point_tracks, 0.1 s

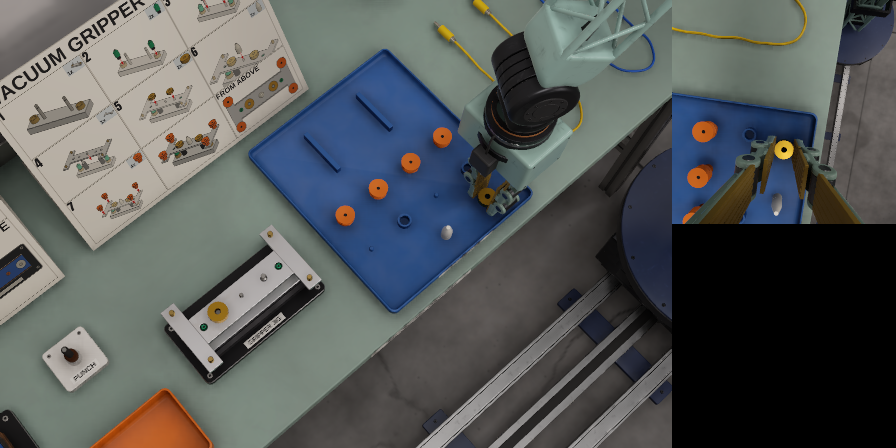R 229 -47 1375, 0 36 93, 66 70 -27, 27. Base. Camera 1301, 0 -36 -93
0: (501.7, 157.5, 1.263)
1: (477.1, 180.9, 1.381)
2: (499.2, 202.6, 1.368)
base: (0.000, 0.000, 0.000)

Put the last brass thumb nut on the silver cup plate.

0: (503.9, 152.2, 1.247)
1: (485.0, 182.5, 1.361)
2: (494.8, 192.0, 1.356)
base: (0.000, 0.000, 0.001)
